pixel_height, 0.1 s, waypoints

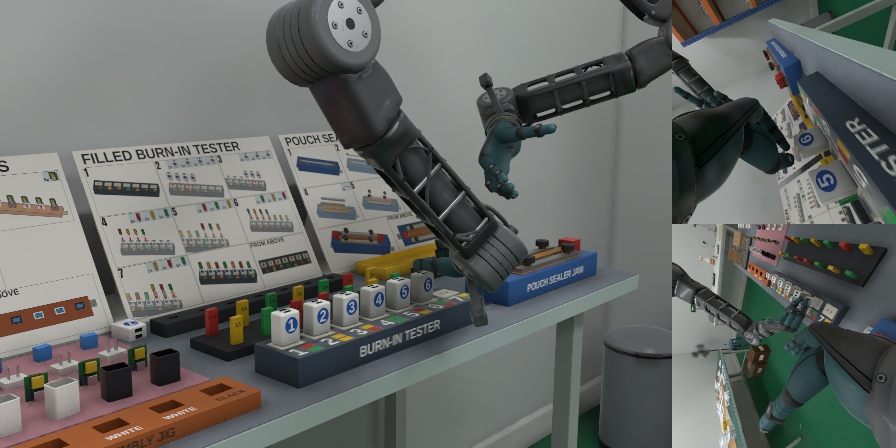R 303 134 1324, 42 -2 -91, -66 68 -32, 96, tips 15 -12 123, 21 106 124, 4 106 125, -13 107 122. L 136 289 1239, -69 23 68, -70 3 -72, 0, tips 15 -36 124, 16 -57 126, 6 -44 74, -10 -40 66. Base. Camera 391, 0 18 98, 100 0 0

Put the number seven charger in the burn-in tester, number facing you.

R525154257t500500500i500500500m500500500r500500500 L410254115499492494526t500519501i499482499m500500500r500500500 B500501500
